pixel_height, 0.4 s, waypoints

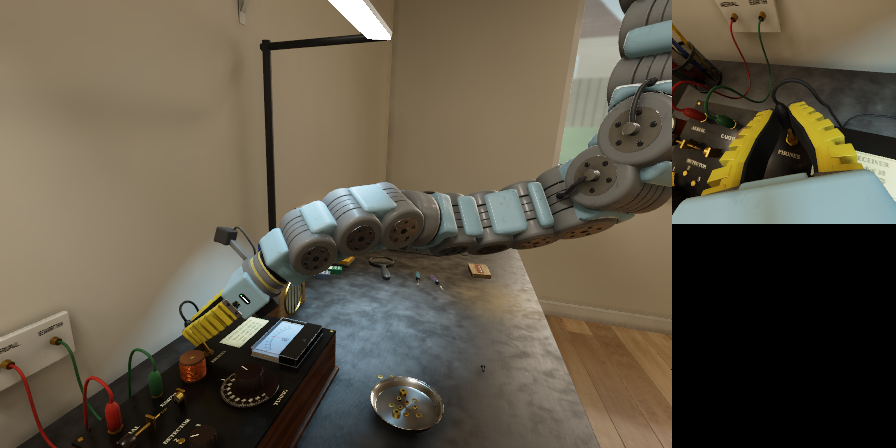R -211 288 470, -77 64 -6, -7 0 100, 10. Base. Camera 415, 0 24 97, 100 -1 0

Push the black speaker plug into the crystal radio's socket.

R206328129501499492499 B500500500
